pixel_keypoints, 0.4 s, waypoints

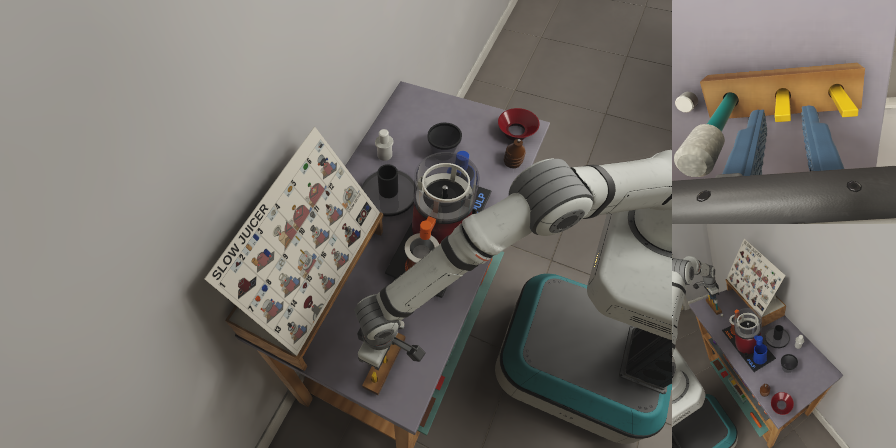R 103 293 1117, 12 53 84, -48 77 -42, 28. Camera 1177, -12 -53 -84

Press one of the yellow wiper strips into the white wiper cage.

R542664500546685495543697505
